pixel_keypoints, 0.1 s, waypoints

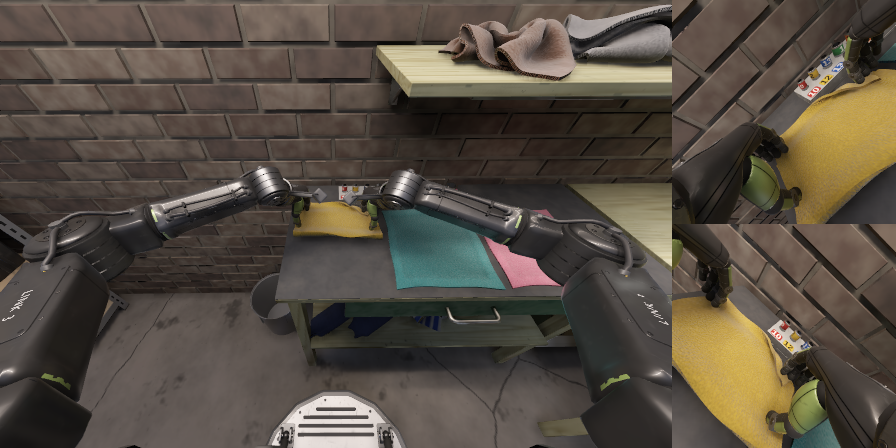R 97 -19 662, -2 65 76, -16 -76 63, 56, tips 15 12 124, 21 83 125, 4 84 125, -13 80 122, -28 82 110. L -101 -28 671, 1 64 77, -19 75 -63, 52, tips 15 -12 124, 21 -79 125, 4 -79 125, -13 -80 122, -28 -82 110. Base. Head 0 45. Camera 1278, 0 -70 -71

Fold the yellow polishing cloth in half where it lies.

R538443500535503505528477496t500506500i500496500m500496500r500496500l500496500 L460439502461501497469472506t501507500i500500500m500500500r500500500l500500500 B500499500 E499500
